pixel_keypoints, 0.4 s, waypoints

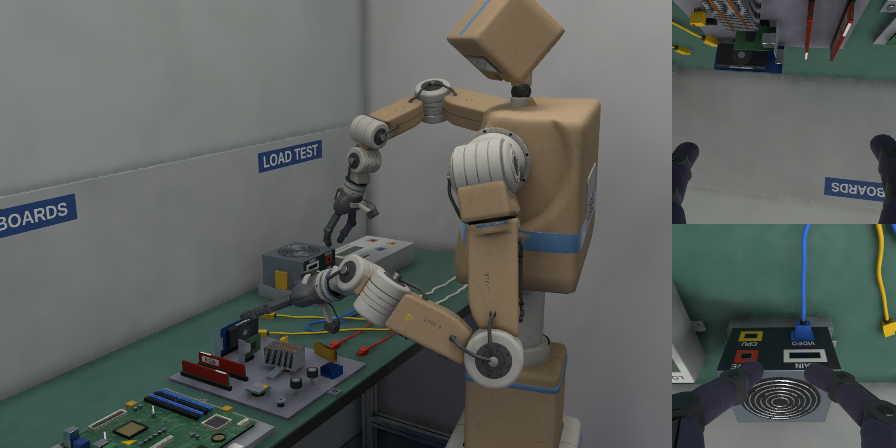R -2 42 1921, -30 84 45, -61 19 -77, 31, tips 0 -24 147, 0 23 146. L -119 145 1432, -69 22 69, -61 32 -72, 126, tips 0 75 146, 0 -74 147. Base. Camera 689, -2 -97 -25

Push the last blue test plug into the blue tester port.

R512463497505518499491525496t500499499i500500500 L480598497412634497462590497 B481546403
